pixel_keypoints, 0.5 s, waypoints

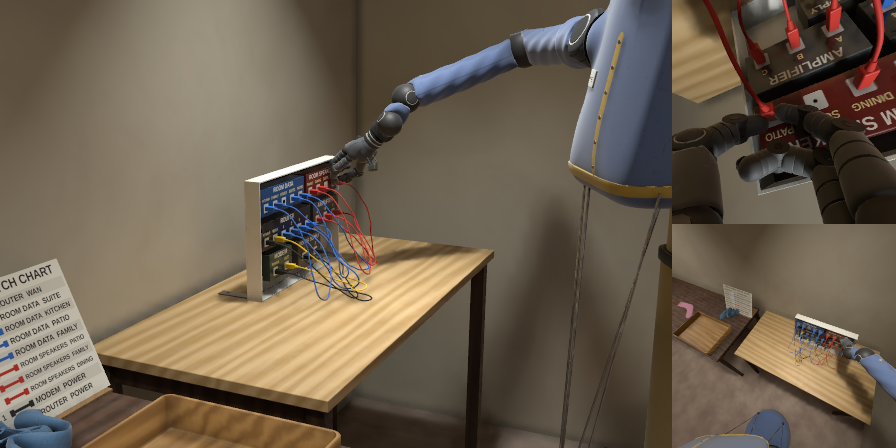R -7 -147 2645, -64 59 49, -67 -13 -73, 0, tips 0 -29 168, 15 -1 169, -15 -25 119. Base. Camera 1573, 0 -97 -23

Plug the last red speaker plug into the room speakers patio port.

R521394500500431501496429501t500518493i500479486m500500500 B500500500
